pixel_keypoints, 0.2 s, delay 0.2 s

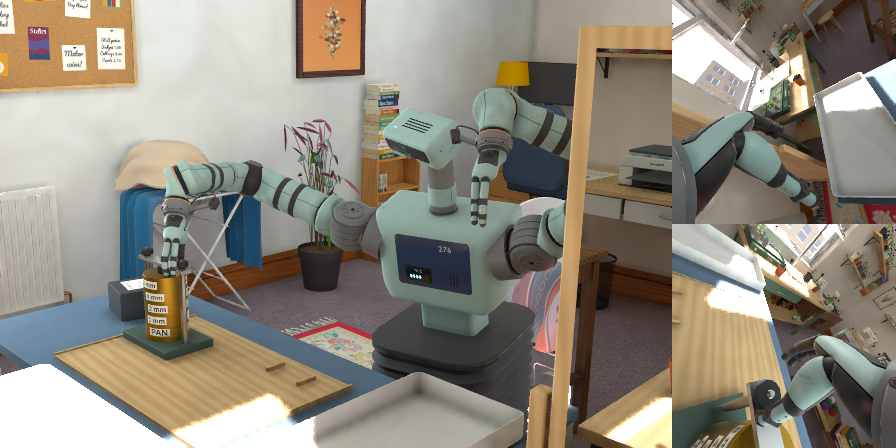R -352 94 1786, -1 97 24, -11 23 -97, 72, tips 8 -3 104, 18 81 105, 3 81 105. L 258 -19 1443, 0 97 24, 28 -23 93, 81, tips 13 10 103, 18 -89 104, 3 -90 105. Base. Camera 1557, 1 -97 -24

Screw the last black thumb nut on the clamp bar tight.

R344478512352548510341565514t505501500i500500500m500500500 L646383500647474500640492500 B500500500
